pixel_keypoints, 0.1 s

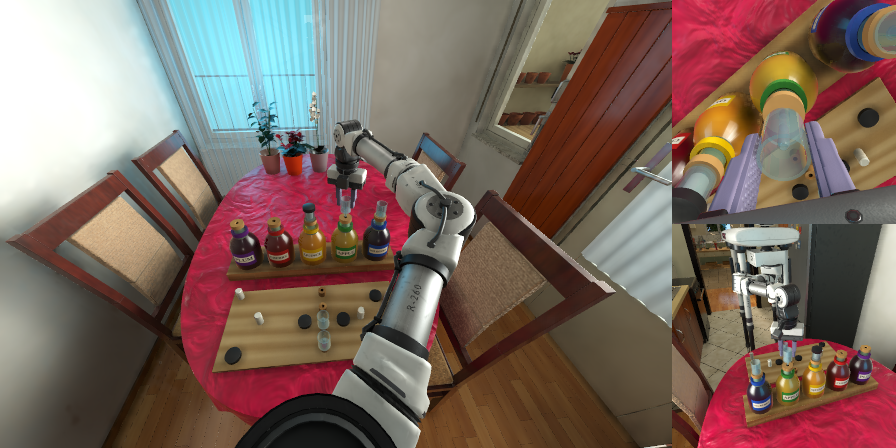R 33 -71 746, 0 76 64, 93 23 -27, 35. Base. Head -11 40. Camera 1469, 0 -77 -64

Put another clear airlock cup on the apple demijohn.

R510422511503469508516473512 B500500500
